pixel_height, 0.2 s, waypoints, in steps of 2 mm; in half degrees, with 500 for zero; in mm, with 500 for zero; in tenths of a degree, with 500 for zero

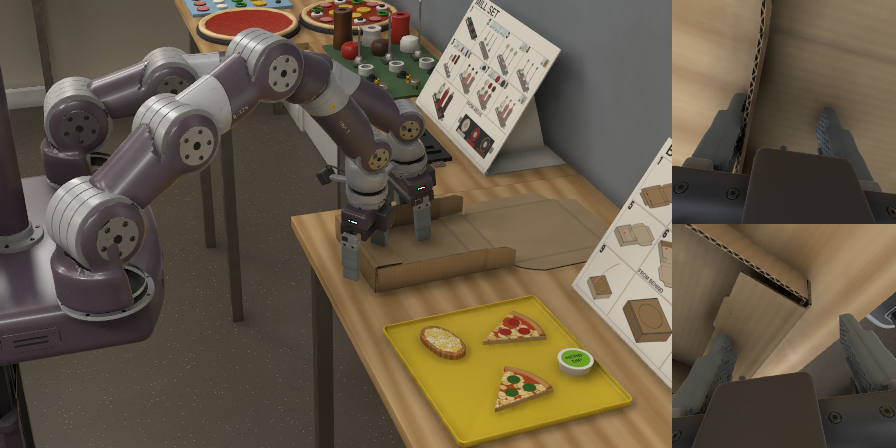R 44 900 1503, -1 99 16, -48 14 -87, 94. L 142 939 1682, 12 99 9, 39 3 -92, 64. Base. Camera 1896, 0 49 87, 100 1 0

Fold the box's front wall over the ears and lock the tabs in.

R367252497495537500468 L412230471502500502499 B500500500
